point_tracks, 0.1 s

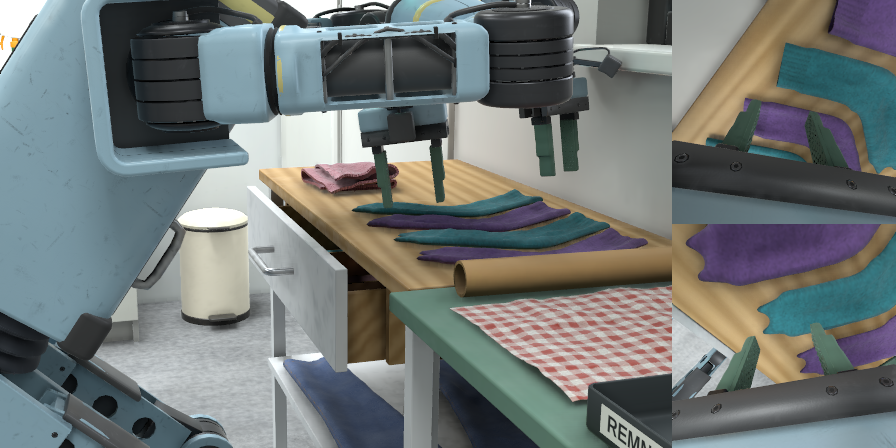R 102 -38 1244, 14 97 19, 97 -10 -20, 58. L 319 -84 1345, 11 99 12, -70 16 -69, 51. Base. Camera 1085, 0 -97 -22
0: (400.8, 104.0, 1.221)
1: (383.3, 197.5, 1.252)
2: (441.9, 191.1, 1.237)
10: (551.4, 80.1, 1.331)
11: (544.6, 167.4, 1.321)
12: (571.4, 161.5, 1.370)
base: (0.000, 0.000, 0.000)

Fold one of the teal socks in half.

0: (401.0, 104.4, 1.221)
1: (383.1, 197.7, 1.252)
2: (441.8, 191.6, 1.236)
10: (572.5, 95.1, 1.306)
11: (570.6, 184.1, 1.296)
12: (590.3, 177.3, 1.346)
